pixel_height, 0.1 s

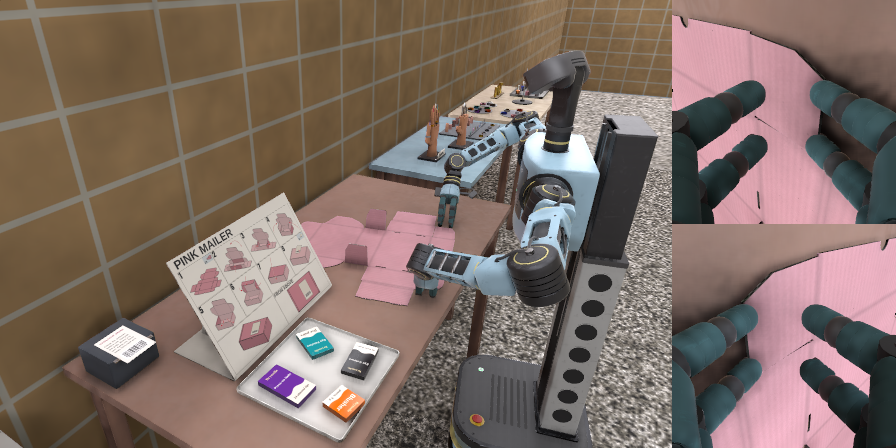R 370 757 1475, -23 70 -67, -22 -71 -67, 24, tips 19 -22 132, 19 18 131, -19 18 131, -19 -22 132. L 251 757 1116, 23 70 67, -22 71 -67, 24, tips 18 22 132, 19 -18 131, -19 -18 131, -19 22 132. Base. Camera 789, -1 46 89, 100 2 0

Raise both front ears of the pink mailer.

R445217054499500500486t500505499i500500500m500500500r500505499 L430271054501500500486t500495499i500500500m500500500r500495500
